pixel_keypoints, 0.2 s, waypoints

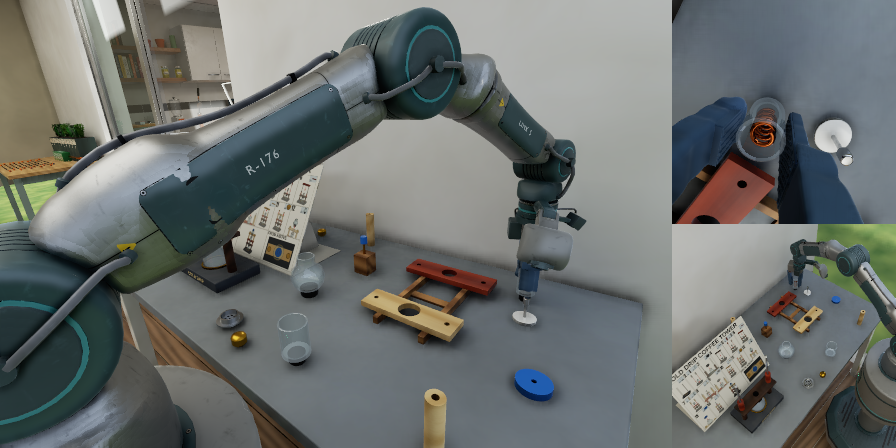R 386 120 687, 7 94 33, -35 33 -87, 33. Base. Camera 423, -7 -94 -34

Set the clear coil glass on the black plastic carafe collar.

R696503499687578495691595503 B500500500
